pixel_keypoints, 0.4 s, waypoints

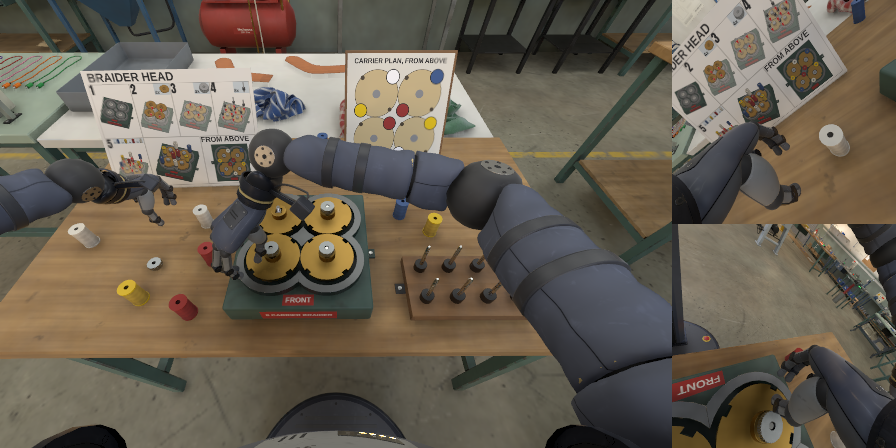R -166 74 531, 1 62 78, -77 50 -39, 28, tips 17 31 123, 24 74 126, 6 74 125, -10 40 66, -22 39 60. L -418 -33 675, 0 62 79, 4 78 -62, 50, tips 15 -14 124, 24 -79 126, 6 -79 125, -10 -40 66, -21 -39 59. Base. Head 0 52. Camera 571, 0 -62 -78

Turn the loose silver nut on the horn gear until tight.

R400481532431528531404552522t498485502i500500499m500500500r500500500l500500500 L301423499325493503334464496t500500500i500499500m500499500r500500500l500500500 B500500500
